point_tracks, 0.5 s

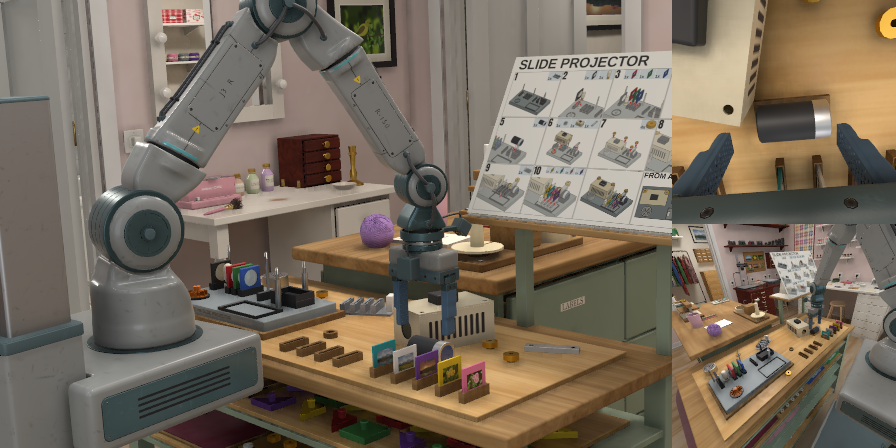R 143 158 1595, 5 98 17, 68 9 -73, 89. Base. Camera 505, -5 -98 -17
0: (421.6, 247.8, 1.575)
1: (399.5, 315.5, 1.635)
2: (449.6, 326.7, 1.556)
base: (0.000, 0.000, 0.000)

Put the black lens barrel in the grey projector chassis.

0: (426.2, 252.6, 1.569)
1: (404.2, 320.4, 1.629)
2: (454.7, 331.7, 1.550)
